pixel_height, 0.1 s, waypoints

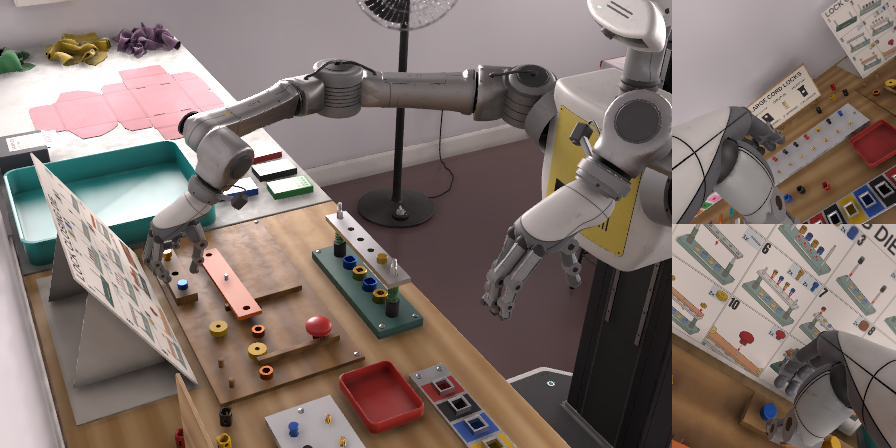R -282 822 1165, 0 100 0, -93 0 -38, 35, tips 14 25 134, 26 76 135, 6 76 136, -11 44 71. L 248 586 794, 0 100 0, 90 0 44, 104, tips 9 10 133, 25 -112 135, 7 -113 135, -11 -113 131. Base. Camera 882, 0 53 85, 100 0 0

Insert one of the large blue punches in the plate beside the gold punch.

R180272055500500500495t501504500i500497500m500496500r500500500 L531287296500500500500 B500500500
